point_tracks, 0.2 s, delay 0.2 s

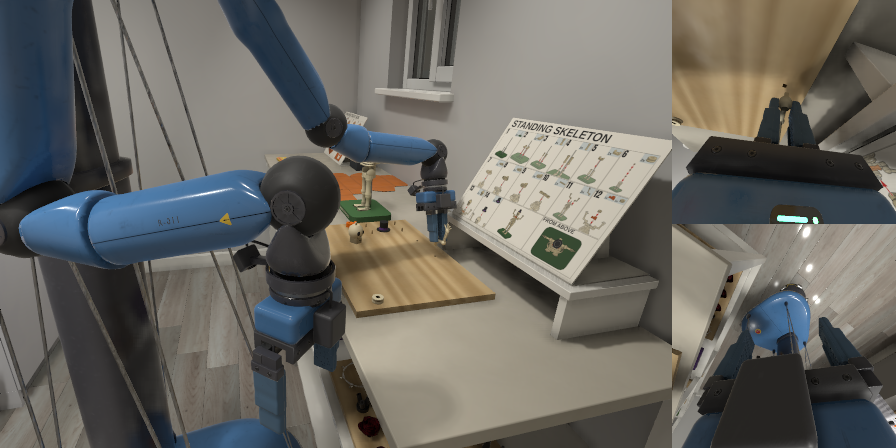R -39 183 441, -3 94 35, -49 29 -82, 94. L 274 35 1042, 8 100 4, 95 -9 31, 17. Base. Camera 466, 2 -94 -35
0: (299.9, 292.0, 0.399)
1: (326.1, 355.5, 0.488)
2: (268.7, 419.8, 0.395)
10: (434.3, 191.3, 1.036)
11: (443.1, 235.4, 1.047)
12: (431.3, 236.7, 1.036)
base: (0.000, 0.000, 0.000)

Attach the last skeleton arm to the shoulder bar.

0: (299.9, 291.7, 0.400)
1: (326.1, 355.3, 0.488)
2: (268.8, 419.4, 0.395)
10: (429.7, 175.7, 1.064)
11: (434.7, 218.5, 1.085)
12: (430.1, 219.5, 1.073)
